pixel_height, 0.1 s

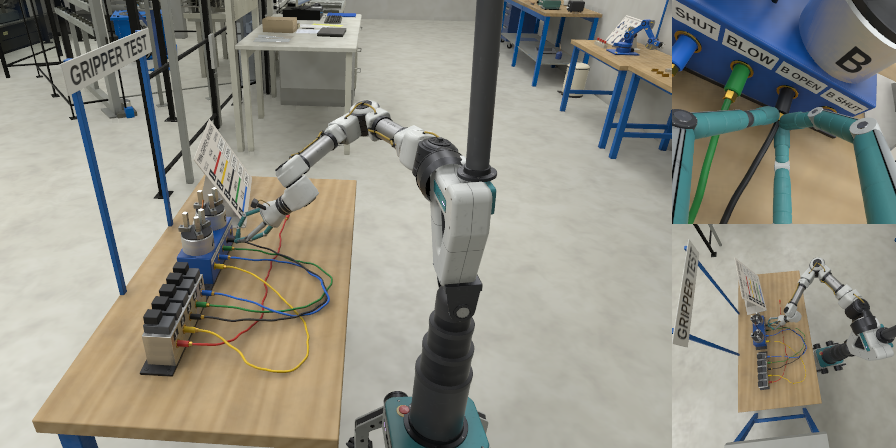R -304 858 1417, -74 66 17, 16 -7 98, 1, tips 0 -12 196, -1 2 196, -7 2 199. Base. Camera 917, 1 49 87, 100 -1 0

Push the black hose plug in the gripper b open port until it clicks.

R235237060500501502508t500508498i487491495m520491491
